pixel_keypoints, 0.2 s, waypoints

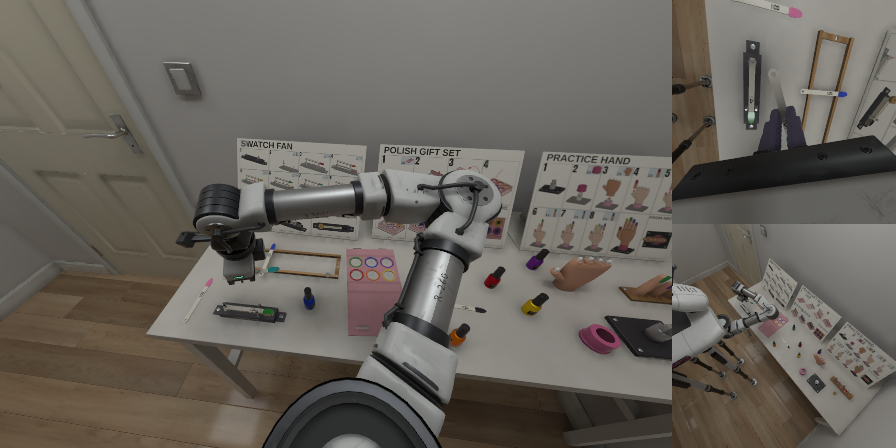R -199 109 513, -14 57 81, -23 -82 53, 9. Base. Camera 545, 0 -74 -67

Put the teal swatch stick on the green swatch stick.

R391540492406591480408579476 B500500500
